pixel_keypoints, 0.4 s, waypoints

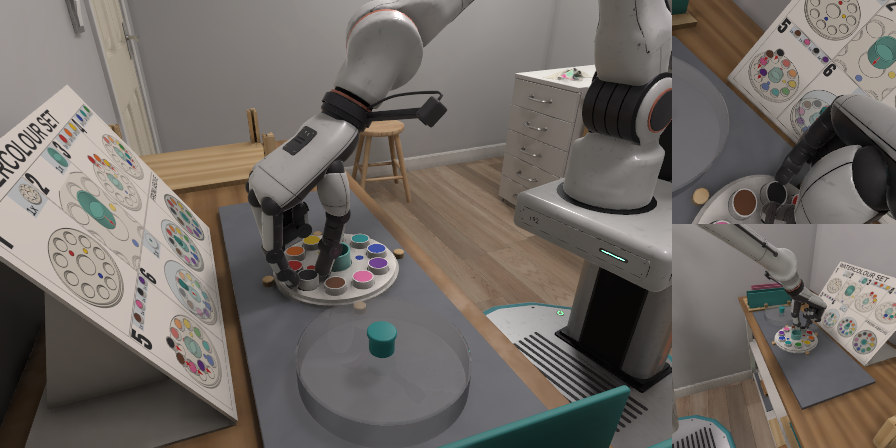R -38 58 576, 5 88 47, -87 26 -41, 11, tips 21 44 177, 22 88 178, 10 64 90, -15 61 79, -31 59 72. Camera 367, -4 -88 -47

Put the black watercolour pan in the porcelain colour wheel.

R462441502476564498463571506t501508498i501492498m500500500r500501500l501500500
